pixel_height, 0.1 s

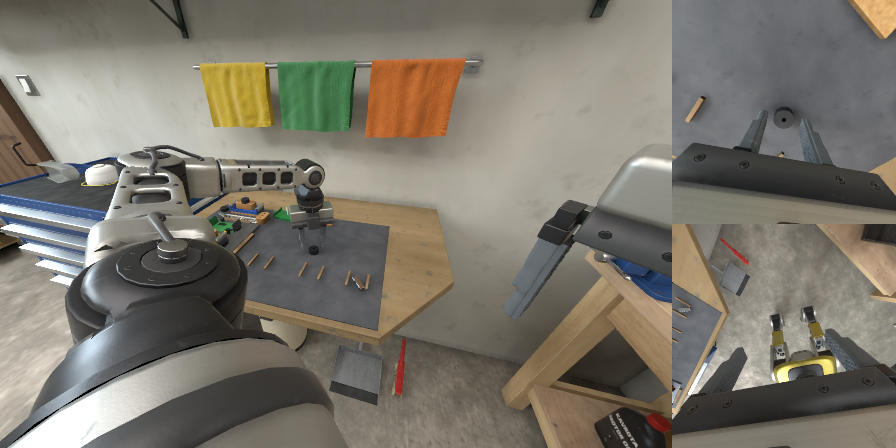R 181 148 68, 0 100 0, 56 0 -83, 110. L -66 395 515, 0 100 -1, 97 0 25, 44. Base. Head 56 32. Camera 429, 0 54 84, 100 0 0

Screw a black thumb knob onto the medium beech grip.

R633368282 L312246023501500499500 B500500500
